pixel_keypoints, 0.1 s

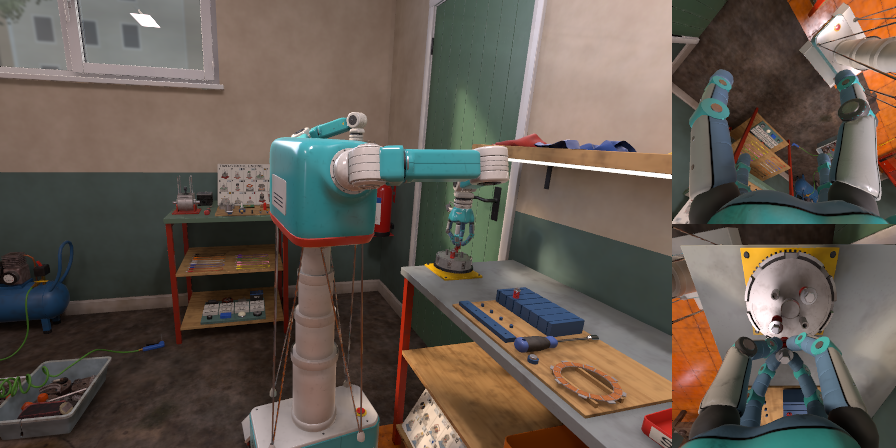R 434 64 1264, -3 97 24, 85 15 -51, 12, tips 0 -12 123, 13 0 122, 0 13 122, -12 0 123. L 85 -238 1591, -3 97 24, 36 23 -90, 126, tips 0 73 123, 73 0 123, 0 -73 123, -73 0 123. Base. Camera 482, 3 -97 -24

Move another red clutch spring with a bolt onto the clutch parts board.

R636480465628530464634533468t500504498i494500497m500494497r507500497 L519378500 B500500500
